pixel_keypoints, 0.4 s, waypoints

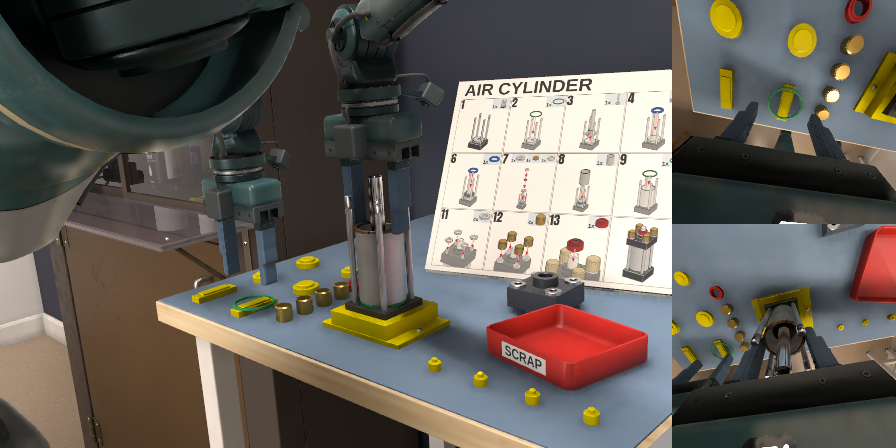R 49 -5 811, 9 97 23, 68 11 -72, 56. L -113 60 921, 8 97 23, 69 12 -72, 70. Base. Camera 310, -8 -97 -22

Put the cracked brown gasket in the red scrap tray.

R532321498519473496563482499 L403432500435575498392557502 B499500500
